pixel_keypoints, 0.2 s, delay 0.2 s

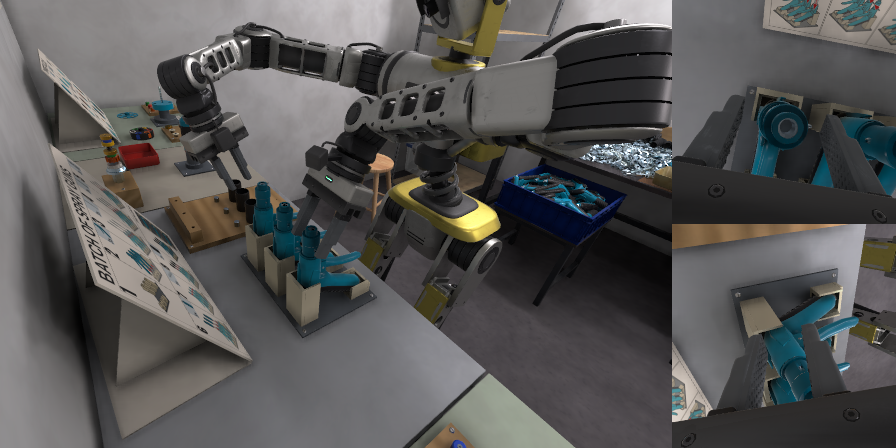R -204 -94 694, 28 75 60, 68 -59 43, 29. L -42 26 556, -45 86 24, -59 -49 64, 62. Base. Camera 497, 8 -83 -56

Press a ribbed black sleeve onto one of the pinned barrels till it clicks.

R405371667402452631421433664 L507433508461508507488547508 B500500500
